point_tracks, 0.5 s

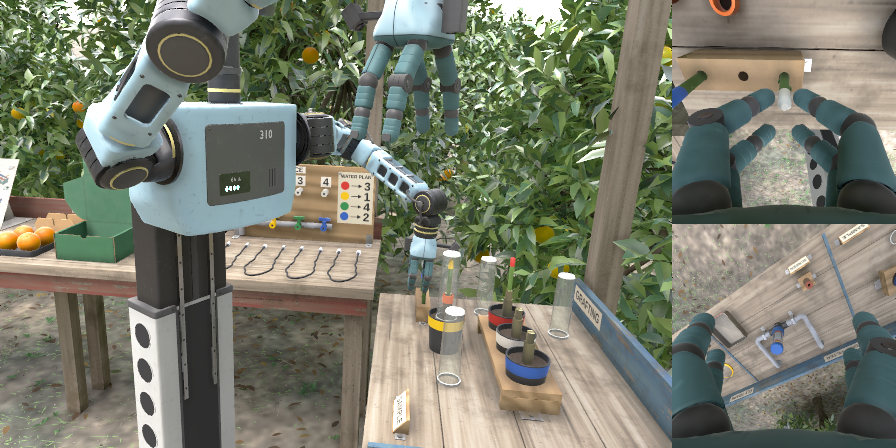R 78 -106 559, -3 97 25, 62 -18 77, 112, tips 19 -66 131, 19 66 131, -19 66 131, -19 -66 131. L 214 158 1366, -10 96 26, -12 25 -96, 14, tips 18 15 131, 19 -15 131, -19 -16 131, -19 15 131. Base. Camera 592, 3 -97 -25
0: (415.9, 3.9, 0.528)
1: (373.7, 126.5, 0.508)
2: (436.6, 122.0, 0.609)
3: (0.019, -0.066, 0.131)
4: (0.019, 0.066, 0.131)
5: (-0.019, 0.066, 0.131)
6: (-0.019, -0.066, 0.131)
10: (423.4, 239.6, 1.334)
11: (417.1, 285.7, 1.349)
12: (416.6, 280.9, 1.382)
13: (0.018, 0.015, 0.131)
14: (0.019, -0.015, 0.131)
15: (-0.019, -0.016, 0.131)
16: (-0.019, 0.015, 0.131)
base: (0.000, 0.000, 0.000)

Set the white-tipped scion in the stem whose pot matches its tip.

0: (415.5, 3.6, 0.528)
1: (373.2, 126.3, 0.508)
2: (436.2, 121.8, 0.609)
10: (423.2, 240.2, 1.334)
11: (416.8, 285.7, 1.353)
12: (416.5, 281.9, 1.379)
13: (0.018, 0.010, 0.130)
14: (0.019, -0.011, 0.130)
15: (-0.019, -0.010, 0.130)
16: (-0.019, 0.010, 0.130)
